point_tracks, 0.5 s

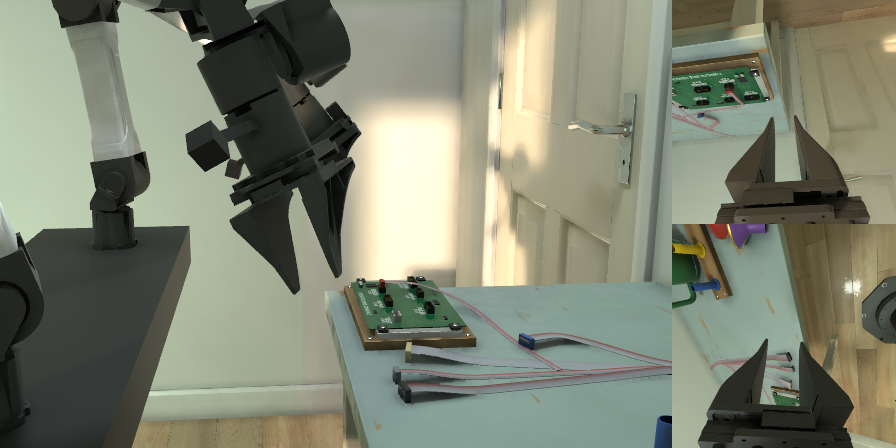R -20 39 654, 43 89 13, -86 36 35, 37. L -5 -35 1189, 61 77 19, -6 -20 98, 23. Camera 348, 0 -98 -21
0: (245.8, 136.8, 0.638)
1: (341.1, 258.4, 0.644)
2: (281.4, 282.2, 0.664)
10: (281.2, 135.5, 1.165)
11: (331.0, 196.9, 1.210)
12: (332.6, 201.9, 1.168)

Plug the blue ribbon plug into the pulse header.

0: (334.7, 163.9, 0.712)
1: (420.5, 269.3, 0.728)
2: (371.3, 279.6, 0.764)
10: (274.6, 126.4, 1.184)
11: (323.5, 187.3, 1.229)
12: (325.1, 191.8, 1.187)
